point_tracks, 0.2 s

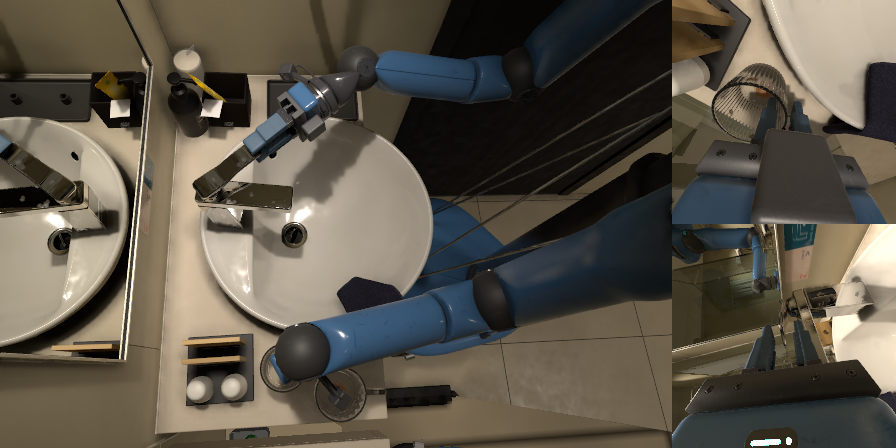R -134 -127 732, -77 63 -9, 6 21 98, 28. L -62 244 804, -8 32 95, 85 -48 23, 22. Camera 909, 8 -32 -95
0: (311.0, 104.0, 0.743)
1: (251.6, 141.6, 0.708)
2: (258.5, 152.6, 0.756)
10: (301.3, 353.7, 0.690)
11: (311.1, 349.5, 0.808)
12: (291.2, 362.2, 0.799)

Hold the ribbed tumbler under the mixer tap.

0: (310.8, 103.9, 0.743)
1: (251.5, 141.6, 0.708)
2: (258.4, 152.6, 0.756)
10: (301.2, 353.7, 0.689)
11: (305.8, 352.8, 0.805)
12: (296.2, 358.9, 0.801)
